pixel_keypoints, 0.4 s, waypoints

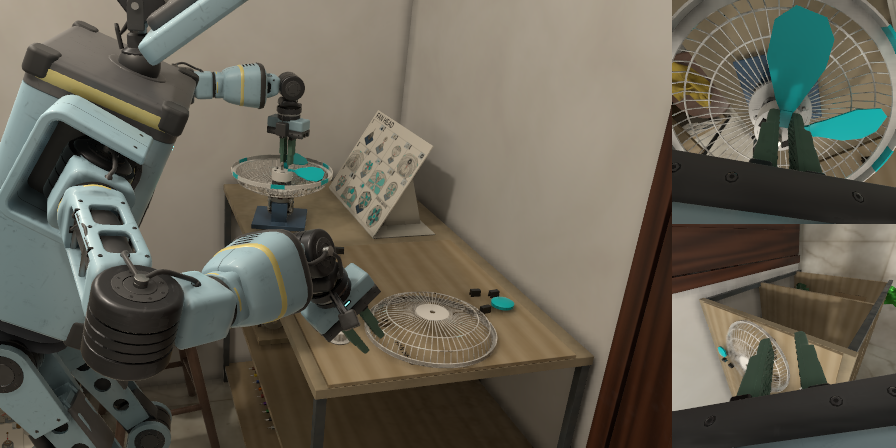R 53 182 1113, 47 66 58, -72 67 -19, 23. L -139 -182 1967, -7 93 37, 90 22 -38, 11. Base. Camera 754, 7 -93 -37

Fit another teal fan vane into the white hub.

R496600500 L451347502453409504447407501 B500500500
